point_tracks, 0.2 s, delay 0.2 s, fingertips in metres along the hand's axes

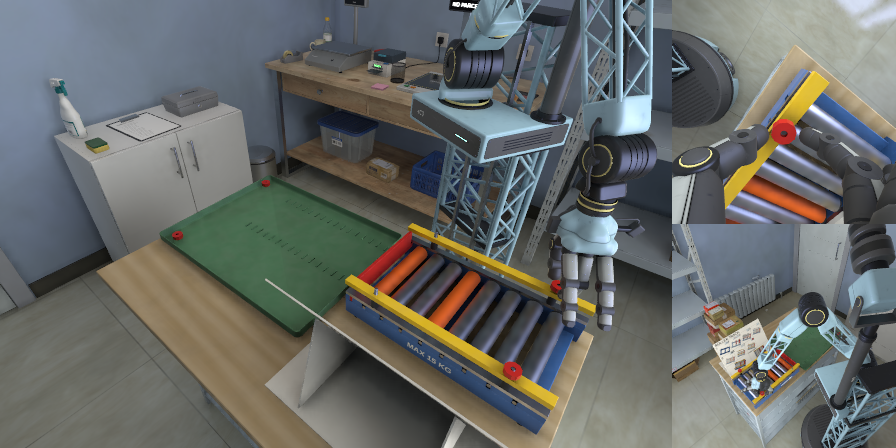R 469 118 804, -1 83 56, -13 55 -82, 34, tips 0 -30 175, 30 125 157, 0 28 178, -30 124 157. Base. Camera 715, 0 -80 -60
0: (580.7, 232.8, 0.737)
1: (555.1, 271.2, 0.827)
2: (564.1, 288.7, 0.782)
3 thumb: (0.000, -0.030, 0.175)
4 index: (0.030, 0.125, 0.157)
5 middle: (0.000, 0.028, 0.178)
6 ring: (-0.030, 0.124, 0.157)
base: (0.000, 0.000, 0.000)

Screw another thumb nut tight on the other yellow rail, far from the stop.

0: (578.3, 233.4, 0.736)
1: (546.6, 273.1, 0.822)
2: (572.7, 286.6, 0.787)
4 index: (0.030, 0.124, 0.157)
6 ring: (-0.030, 0.124, 0.158)
